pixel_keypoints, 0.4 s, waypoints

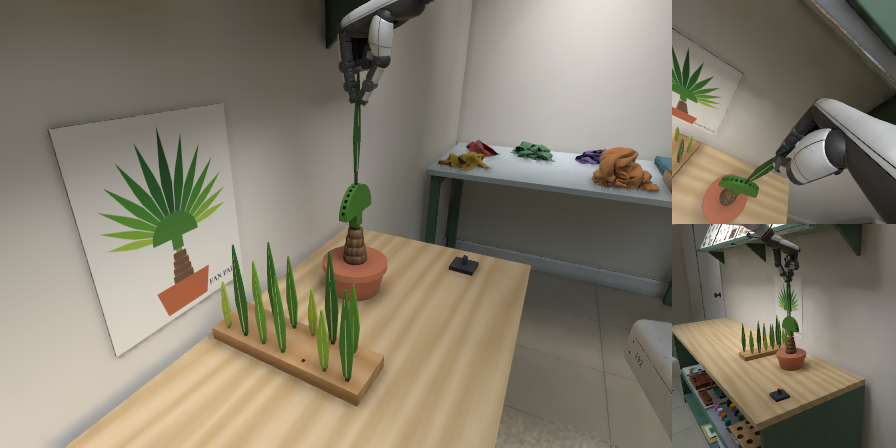R 43 -252 757, -11 88 46, -80 -35 48, 0, tips 22 55 176, 23 75 178, 9 64 89, -14 61 79, -31 60 72. Base. Camera 1315, -1 -91 -40

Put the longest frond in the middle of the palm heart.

R530208505527313503516309507t501516494i503484493m500499501r500500500l501500500 B500500500
